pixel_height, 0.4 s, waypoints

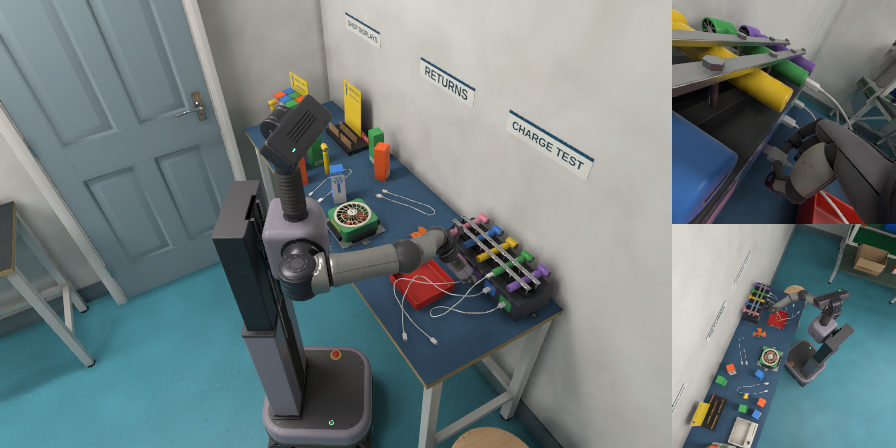R 343 1225 992, 35 92 18, 44 1 -90, 5, tips 15 26 91, 15 50 92, 5 38 53, -8 36 47. Base. Camera 1260, -6 69 73, 100 9 0

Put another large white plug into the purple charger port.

R470277035500500500495t501511496i503488492m500500500r500500500 B500500500
